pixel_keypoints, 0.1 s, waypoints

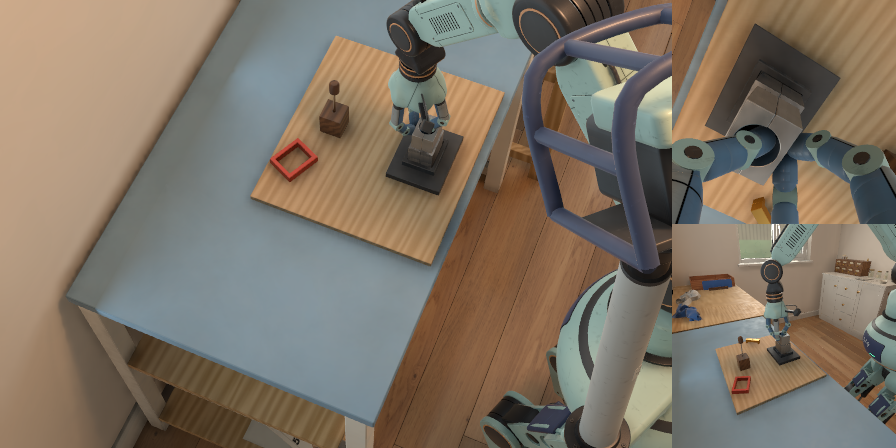R 137 -168 1775, 5 52 85, -92 -31 24, 8, tips 0 -16 147, 7 7 146, -9 6 145. Base. Camera 2392, -2 -46 -89

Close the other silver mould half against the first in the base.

R581281496588352496570344497t500500500i504502500m498501500 B499500500
